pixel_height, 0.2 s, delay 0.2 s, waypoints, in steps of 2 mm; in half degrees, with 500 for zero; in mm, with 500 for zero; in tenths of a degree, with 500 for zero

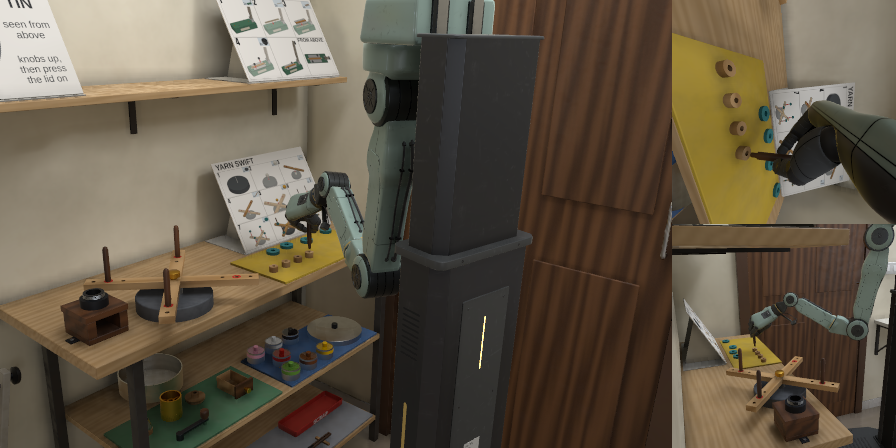R -70 583 1771, 21 73 65, -95 -1 31, 0, tips 19 41 148, 22 68 150, 8 53 76, -14 51 69. Base. Camera 1504, 1 30 95, 100 -2 0

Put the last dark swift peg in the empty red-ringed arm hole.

R300219480500499500499t502518494i503482493m500501499r500501499 B500500500
